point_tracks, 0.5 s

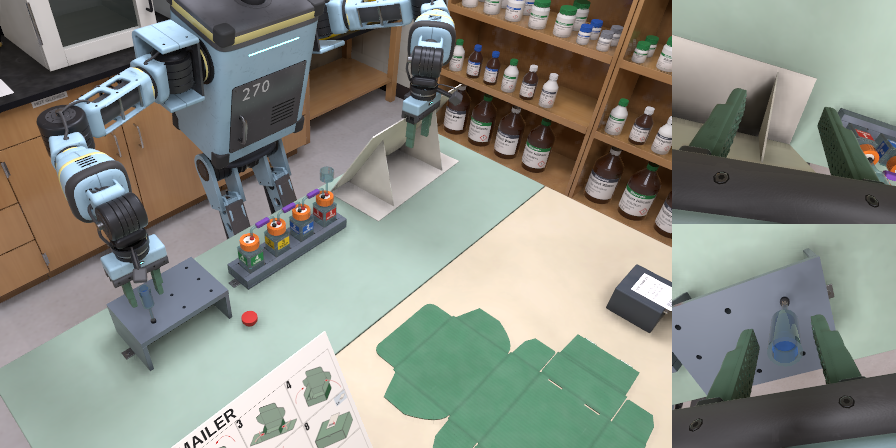R -389 143 1143, -2 75 66, -78 40 -48, 46. L 214 -228 1470, -1 76 65, -62 50 -60, 62. Base. Camera 1044, 2 -76 -65
0: (131.7, 250.5, 1.065)
1: (159.7, 285.6, 1.159)
2: (129.4, 300.6, 1.127)
10: (421.8, 94.4, 1.392)
11: (408.0, 142.5, 1.445)
12: (424.8, 129.7, 1.494)
base: (0.000, 0.000, 0.000)

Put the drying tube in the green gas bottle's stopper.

0: (131.5, 250.2, 1.064)
1: (149.2, 290.5, 1.147)
2: (140.0, 295.0, 1.138)
